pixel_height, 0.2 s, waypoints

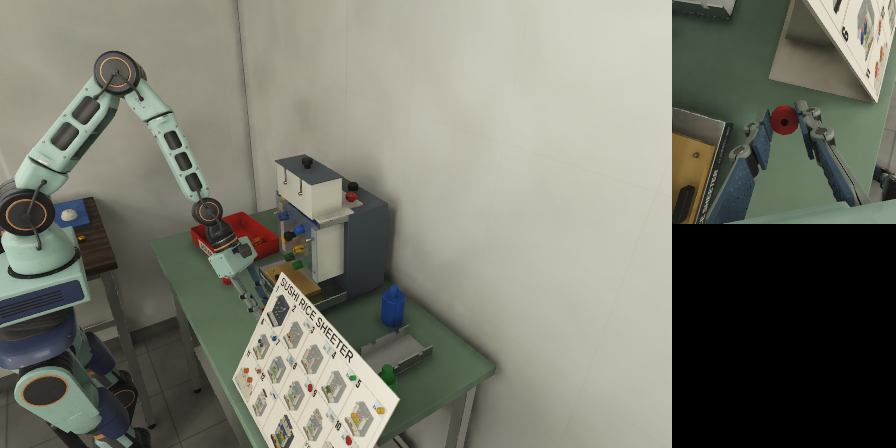R -186 718 878, 44 87 -21, -48 3 -88, 30. Base. Camera 841, 0 48 88, 100 0 0

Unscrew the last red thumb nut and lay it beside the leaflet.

R253316108509512515494 B500500500
